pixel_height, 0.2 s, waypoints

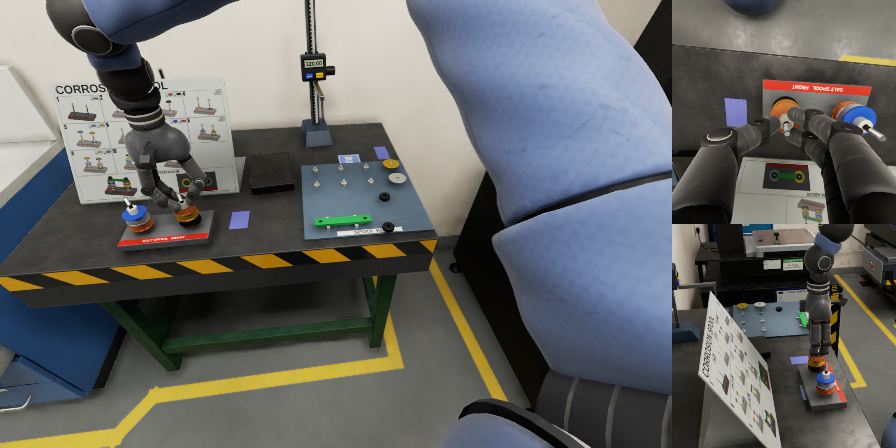R -345 429 530, 0 100 0, -99 0 -14, 6, tips 0 -16 176, 15 13 178, -15 13 178. Base. Camera 530, 0 69 72, 100 0 0

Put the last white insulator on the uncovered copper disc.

R182199098500500500499t500499500i500501500m500501500 B500500500
